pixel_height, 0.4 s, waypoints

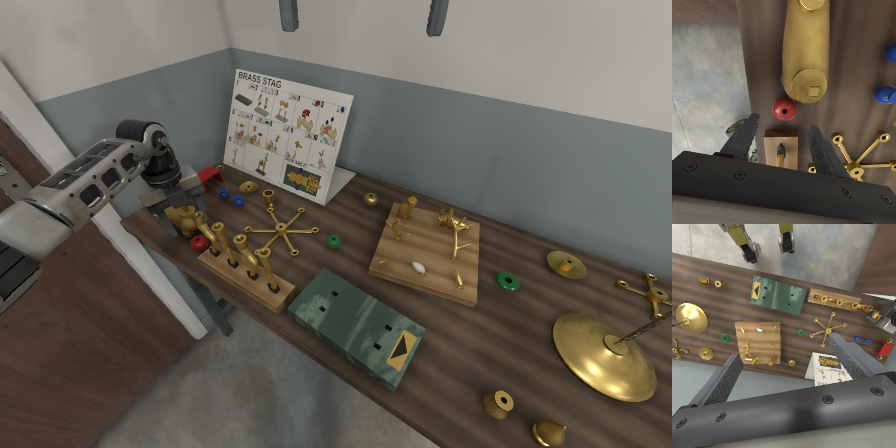R 21 39 282, 0 100 0, -99 0 14, 110. L -340 447 451, 0 100 0, 73 0 68, 62. Base. Head 8 45. Camera 533, 0 71 71, 100 0 0

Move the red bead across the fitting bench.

R360013494 L199241015500500500500 B500500500
